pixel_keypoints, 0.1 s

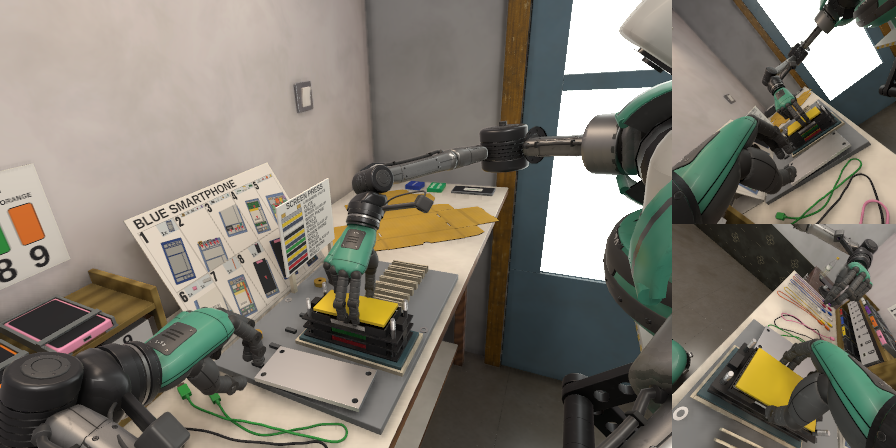R 43 143 697, 7 93 36, -48 35 -81, 60, tips 16 10 124, 24 85 125, 7 85 125, -10 43 56, -22 42 50. L -111 176 486, 31 60 73, -38 79 -49, 17, tips 15 -31 125, 23 -63 125, 6 -63 125, -10 -41 66, -21 -39 59. Base. Camera 494, -9 -92 -38

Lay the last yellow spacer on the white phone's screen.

R519533504530611496515640513t503535492i499482498m499482496r500499500l501499501 L352653500400738498417690502t500500500i500500500m500501500r500501499l500500500 B500500500
